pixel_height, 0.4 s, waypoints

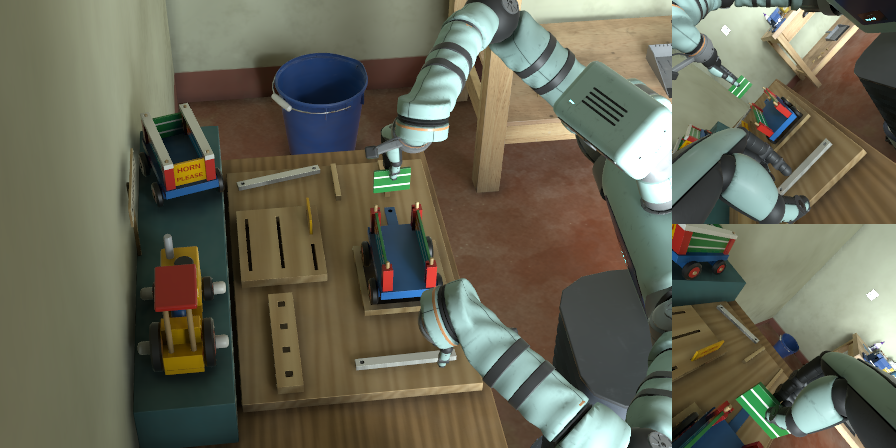R 88 1141 1417, -1 100 1, -22 -1 97, 0, tips 13 33 104, 18 46 105, 4 46 105. L 141 1182 1067, 0 100 0, 14 0 -99, 15, tips 13 -20 104, 13 -59 105, 5 -37 62. Base. Camera 1339, 0 66 75, 100 0 0

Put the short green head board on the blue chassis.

R397178178501512499500t502513495i499492497m500495498 L438348157499500501499t499499500i499500500m500500500 B499501500
